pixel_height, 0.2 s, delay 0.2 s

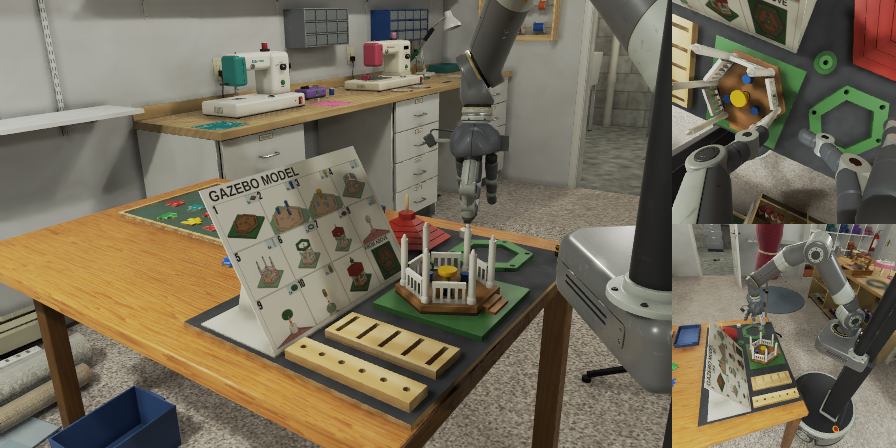R 261 366 1113, -6 98 -17, 34 18 92, 39, tips 0 -32 176, 30 124 157, 0 30 178, -30 123 159. Base. Camera 527, -1 33 94, 100 4 0

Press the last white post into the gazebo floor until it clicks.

R469220136500500500501t500500500i500500500m500500500r500503498 B500500500
